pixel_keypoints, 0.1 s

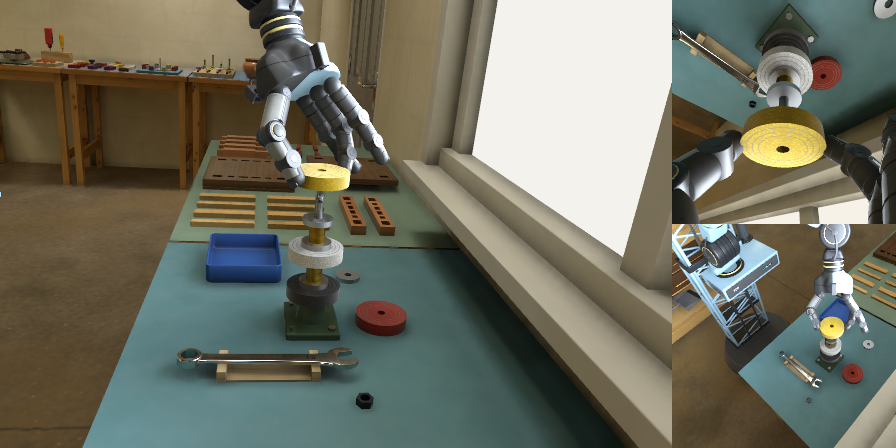R -23 -81 777, 27 96 1, 68 -20 70, 71, tips 0 -49 176, 30 102 174, 0 45 178, -30 98 175. Camera 441, 8 -94 -34

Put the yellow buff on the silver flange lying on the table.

R461280503465408511502399496t500516497i500507495m500475495r500500500
